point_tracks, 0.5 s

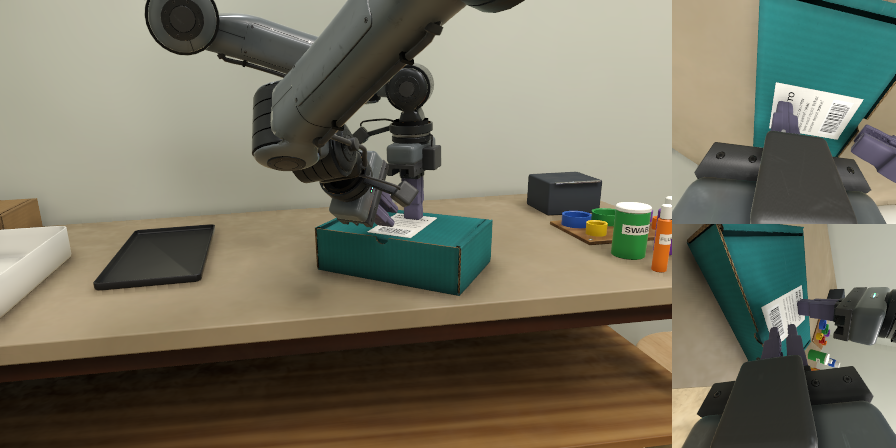R 76 -16 797, 45 35 82, 27 -93 24, 12. L 133 -22 889, 7 94 33, -52 32 -79, 0. Base. Camera 317, -4 -96 -28
0: (351.2, 180.3, 0.698)
1: (381.6, 222.4, 0.793)
2: (386.8, 203.0, 0.801)
10: (410.5, 141.1, 0.849)
11: (410.0, 212.2, 0.881)
12: (414.7, 208.7, 0.897)
base: (0.000, 0.000, 0.000)

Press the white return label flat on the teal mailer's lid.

0: (366.0, 181.9, 0.733)
1: (394.4, 218.4, 0.829)
2: (397.4, 206.8, 0.834)
10: (410.4, 143.6, 0.850)
11: (410.0, 214.6, 0.882)
12: (414.7, 211.1, 0.898)
